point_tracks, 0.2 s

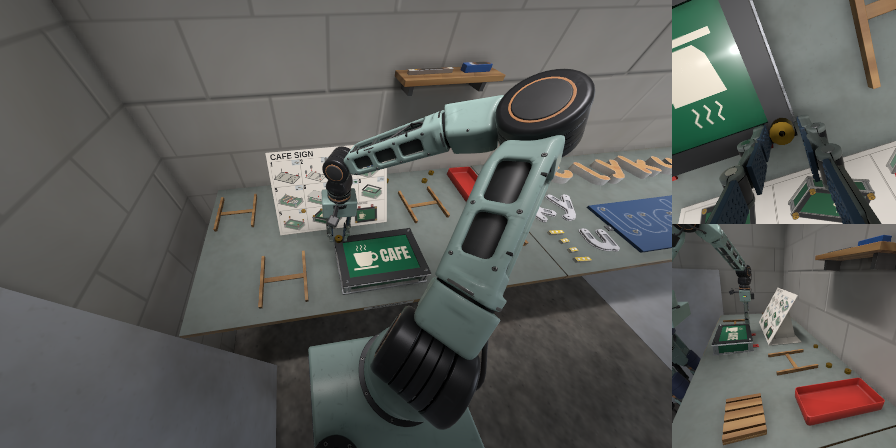R 7 38 750, -1 63 77, -100 6 -5, 33. Base. Head -8 50. Camera 690, 0 -64 -77
0: (337.7, 209.9, 0.657)
1: (345.0, 233.8, 0.751)
2: (329.3, 234.7, 0.749)
base: (0.000, 0.000, 0.000)
head: (-0.148, 0.880)

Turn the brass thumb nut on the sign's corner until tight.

0: (337.7, 209.9, 0.657)
1: (340.2, 234.1, 0.751)
2: (334.2, 234.4, 0.750)
